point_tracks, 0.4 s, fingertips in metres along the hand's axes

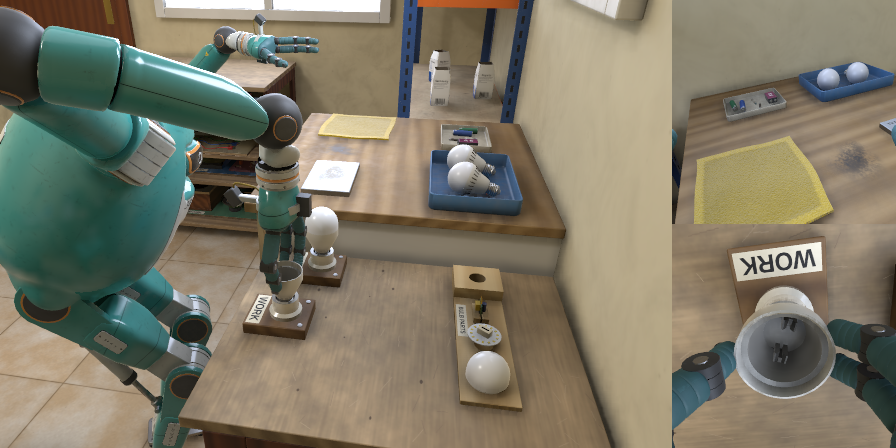R -80 72 786, 0 88 48, 24 -47 85, 50, tips 0 -34 145, 12 32 146, -12 33 146. L -97 -439 1331, 87 29 -39, -49 54 -69, 126, tips 0 75 145, 12 -74 147, -12 -74 147. Base. Camera 538, 0 -88 -48
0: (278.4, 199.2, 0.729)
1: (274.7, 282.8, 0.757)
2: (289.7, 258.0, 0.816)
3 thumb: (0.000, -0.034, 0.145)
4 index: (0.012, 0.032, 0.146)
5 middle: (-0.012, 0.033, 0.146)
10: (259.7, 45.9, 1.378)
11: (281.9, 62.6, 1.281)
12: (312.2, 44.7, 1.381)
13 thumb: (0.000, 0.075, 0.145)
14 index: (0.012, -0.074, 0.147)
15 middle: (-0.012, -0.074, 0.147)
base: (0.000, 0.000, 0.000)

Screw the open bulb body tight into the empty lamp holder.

0: (277.9, 190.2, 0.722)
1: (273.5, 276.2, 0.747)
2: (289.9, 249.3, 0.812)
3 thumb: (0.000, -0.039, 0.146)
4 index: (0.012, 0.036, 0.147)
5 middle: (-0.012, 0.037, 0.147)
